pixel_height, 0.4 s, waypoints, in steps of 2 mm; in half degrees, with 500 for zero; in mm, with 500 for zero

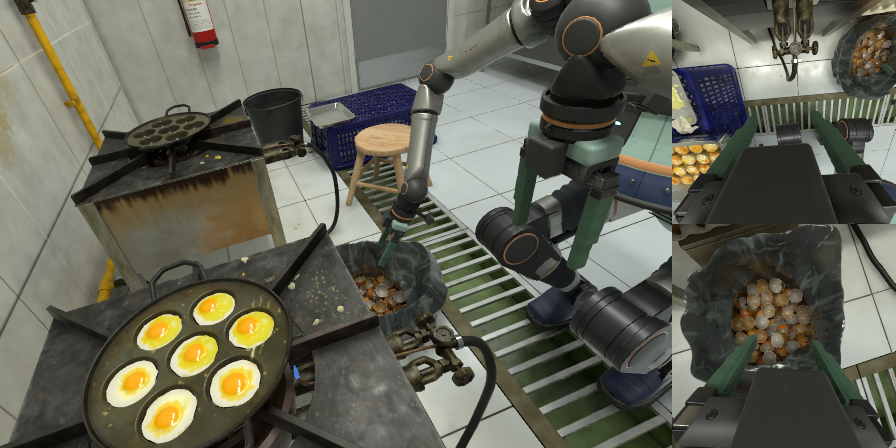R 40 746 852, -42 91 2, 6 1 100, 80. L 217 317 363, 0 100 0, -32 0 95, 80. Camera 987, -8 59 80, 99 13 0

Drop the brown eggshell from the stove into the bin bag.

R382241141500500499500 L546235335
